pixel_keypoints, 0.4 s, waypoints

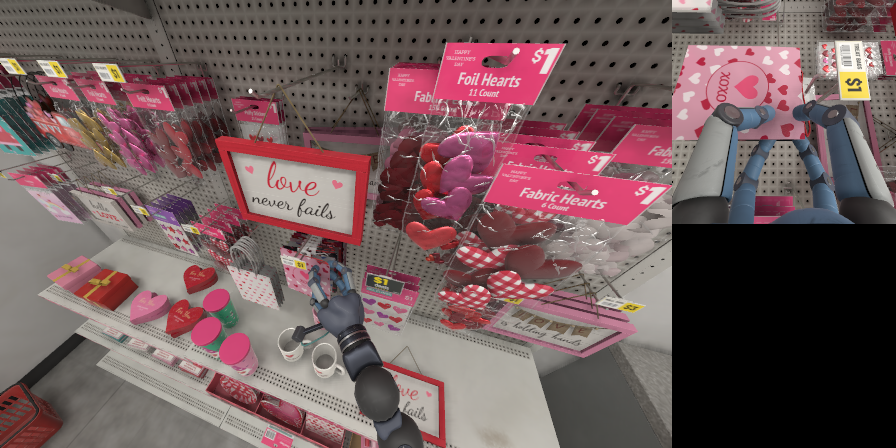R -28 118 537, -37 -61 70, 66 -71 -27, 34, tips 0 -25 146, 25 0 147, 0 25 147, -25 0 147. Base. Camera 1693, 0 -75 -66

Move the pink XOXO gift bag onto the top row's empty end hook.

R507642557471584484487563484t500500500i500500500m500500500r500500500
